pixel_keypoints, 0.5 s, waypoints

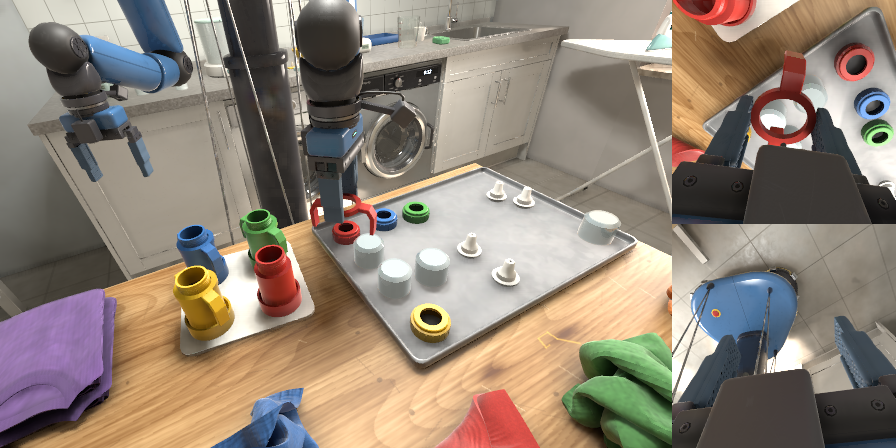R -438 -107 675, 7 81 59, -100 10 -1, 94. L 8 -33 504, 7 82 57, 33 -56 76, 59. Base. Camera 423, -7 -81 -58

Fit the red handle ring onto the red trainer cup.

R256332500 L430375476454492430420516441 B500500500
